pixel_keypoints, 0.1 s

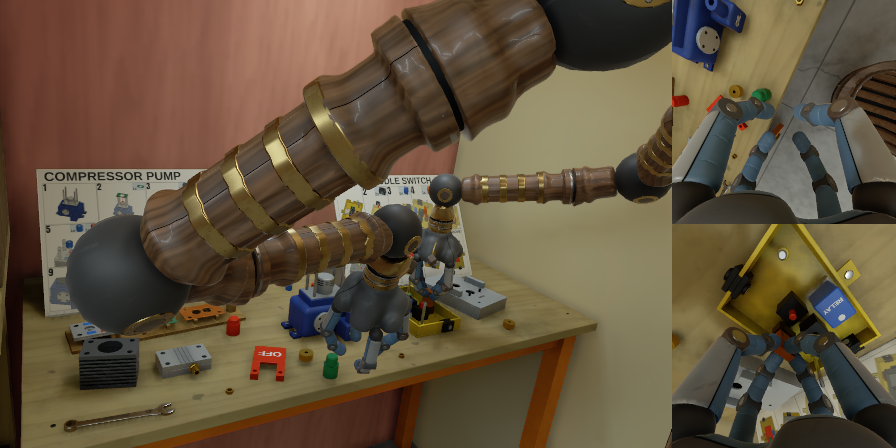R 246 177 1355, -7 91 40, -46 -38 80, 22, tips 0 -19 177, 12 1 175, 0 23 178, -15 0 175. L 42 229 952, -17 78 61, 98 8 17, 43, tips 0 31 178, 31 0 179, 0 -31 179, -31 0 179. Camera 601, 11 -95 -29

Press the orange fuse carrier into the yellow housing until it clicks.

R598542502595607506588599497t500530478i478502486m499451456r524505485 L535617500539684501503682500t500500500i500500500m500500500r500500500
